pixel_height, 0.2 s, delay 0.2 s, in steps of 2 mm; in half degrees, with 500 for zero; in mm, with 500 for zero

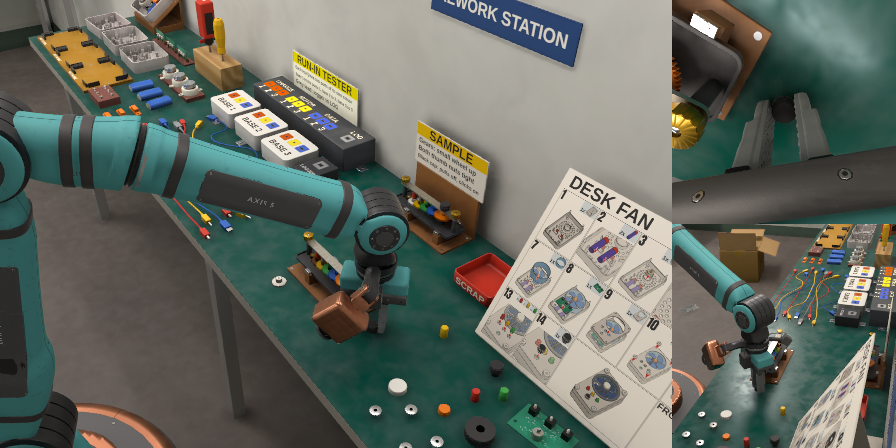R 63 822 810, 0 100 0, 98 0 -18, 20. Camera 1639, 0 60 80, 100 0 0

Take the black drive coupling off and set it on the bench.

R372324407500500500514
